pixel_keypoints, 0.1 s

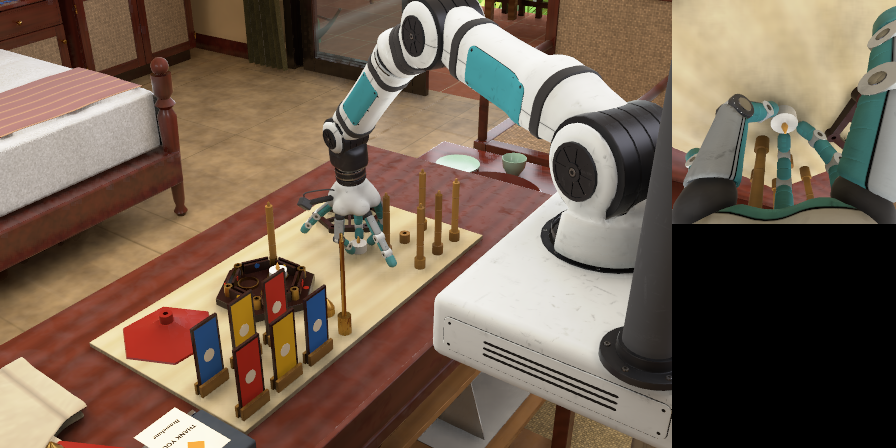R 46 36 1670, 11 83 55, 63 -49 60, 34, tips 0 -24 147, 112 -36 129, 15 20 147, -15 21 146, -113 -37 129. Base. Camera 875, -4 -87 -49

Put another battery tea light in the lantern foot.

R516450500516532503526518497t500502500i500500500m499498500r503496500l500500500
